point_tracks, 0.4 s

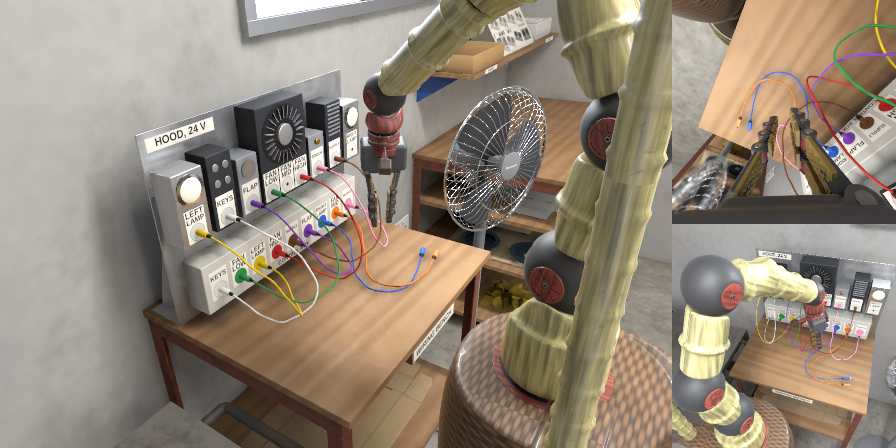R 101 -22 1118, 3 80 59, -100 3 1, 20. Camera 679, -4 -88 -47
0: (381.9, 165.5, 1.047)
1: (389.5, 212.7, 1.118)
2: (371.6, 213.2, 1.119)

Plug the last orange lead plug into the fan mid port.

0: (414.2, 167.9, 1.110)
1: (422.0, 213.6, 1.175)
2: (404.9, 212.4, 1.184)
